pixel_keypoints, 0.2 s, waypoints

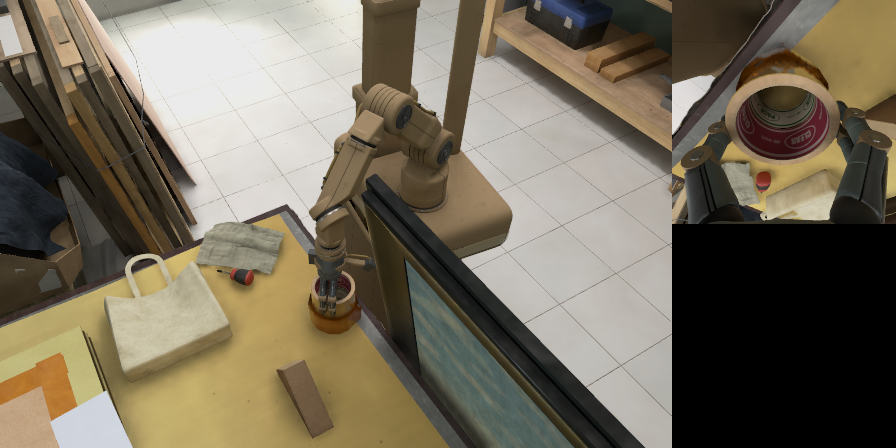R -8 138 1212, 2 69 72, -17 71 -68, 86, tips 0 -52 122, 10 49 123, -10 48 123. Camera 1066, -2 -68 -73

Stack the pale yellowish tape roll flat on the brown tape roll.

R494543501499570500491628504t500499500i500501500m500501500
